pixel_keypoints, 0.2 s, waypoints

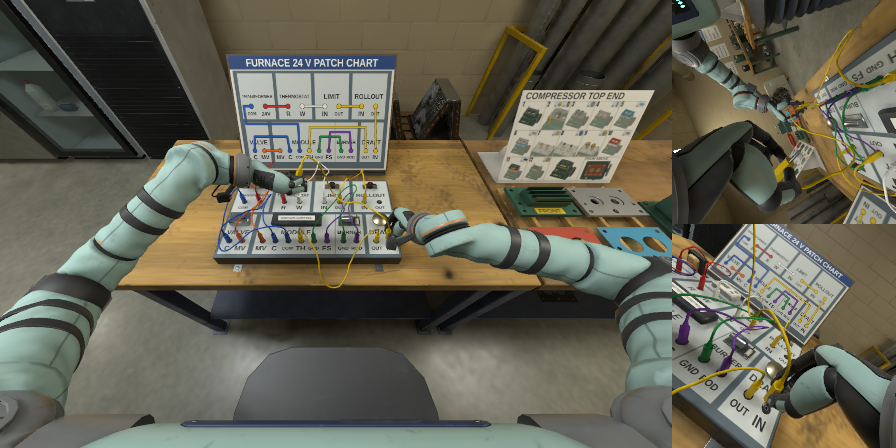R 139 21 573, -19 50 84, 0 -86 51, 0, tips 13 29 104, 20 48 106, 5 37 103. L -81 -103 513, 51 -31 80, -82 -46 34, 3, tips 15 -27 90, 15 -47 91, 5 -37 52. Base. Head 0 49. Camera 587, 0 -59 -80

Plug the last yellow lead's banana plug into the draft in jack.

R584471552557514537556508531t504514496i498488495m500498499 L424446499462429497467433502t501492496i501505497m500500500 B500500500 E500499
